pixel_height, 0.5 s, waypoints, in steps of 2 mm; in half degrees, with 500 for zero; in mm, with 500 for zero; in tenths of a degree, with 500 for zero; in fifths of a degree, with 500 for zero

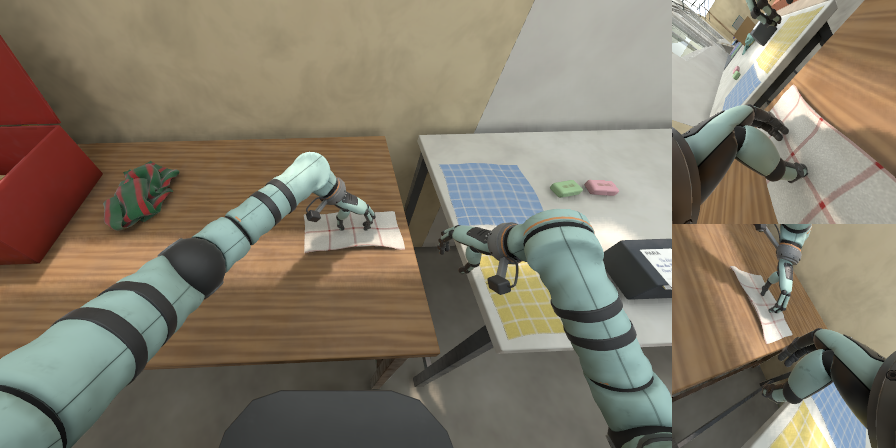R 236 477 279, 0 100 0, -48 0 88, 39, tips 13 13 105, 17 65 106, 3 66 105. L 45 555 421, 0 100 -1, -100 0 -6, 48, tips 13 -9 104, 18 -70 105, 3 -69 105. Base. Head 0 46. Camera 1375, 0 79 61, 100 0 0

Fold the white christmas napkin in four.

R452258449500500500501t500500500i500500500m500500500 L352227406500500500500t500500500i500501500m500501500 B500500500
